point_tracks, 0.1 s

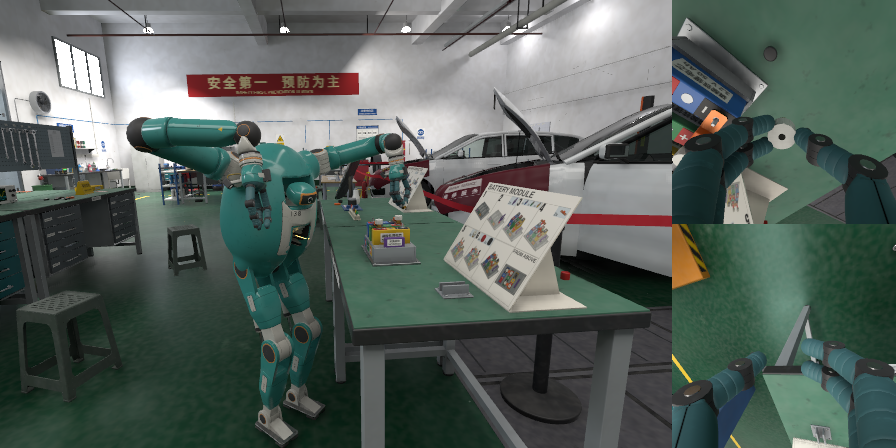R -196 -4 937, 16 98 -11, 13 9 99, 31, tips 0 -25 146, 12 24 147, -12 24 147. L 269 -92 1470, 19 97 12, 71 -22 67, 17, tips 0 18 145, 12 -17 147, -12 -17 146. Base. Camera 378, -3 -98 -19
0: (252.1, 176.0, 0.950)
1: (254.9, 220.5, 0.912)
2: (261.6, 222.3, 0.963)
3: (0.000, -0.025, 0.146)
4: (0.012, 0.024, 0.147)
5: (-0.012, 0.024, 0.147)
10: (396.9, 170.3, 1.455)
11: (404.8, 199.1, 1.482)
12: (399.3, 200.8, 1.457)
13: (0.000, 0.018, 0.145)
14: (0.012, -0.017, 0.147)
15: (-0.012, -0.017, 0.146)
base: (0.000, 0.000, 0.000)

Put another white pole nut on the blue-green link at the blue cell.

0: (252.1, 176.1, 0.950)
1: (254.9, 220.6, 0.912)
2: (261.7, 222.4, 0.963)
10: (395.5, 169.2, 1.407)
11: (398.7, 199.9, 1.435)
12: (396.3, 200.6, 1.417)
13: (0.000, 0.009, 0.142)
14: (0.012, -0.009, 0.144)
15: (-0.012, -0.010, 0.144)
